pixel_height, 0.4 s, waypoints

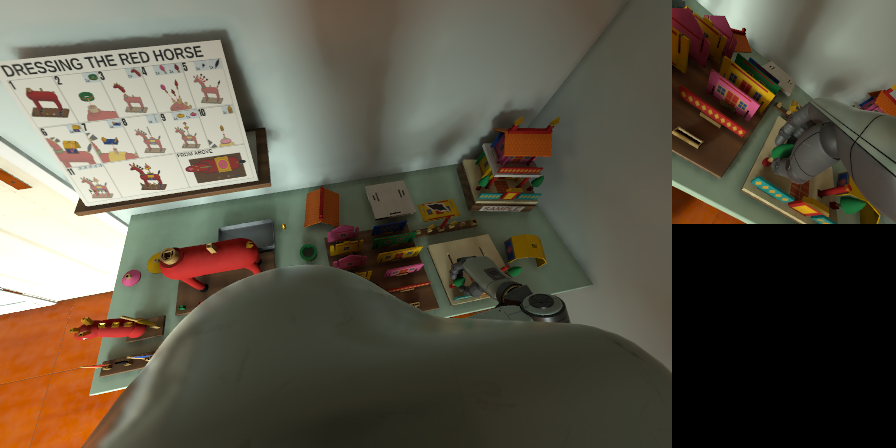R 378 756 229, -1 100 9, -20 -9 98, 21, tips 19 37 148, 31 76 150, 9 77 150, -14 51 68. Base. Head -19 60. Camera 840, 0 87 49, 100 0 0

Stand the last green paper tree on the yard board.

R458281074500500500485t500510497i499497499m500494498r500500500 B500500500
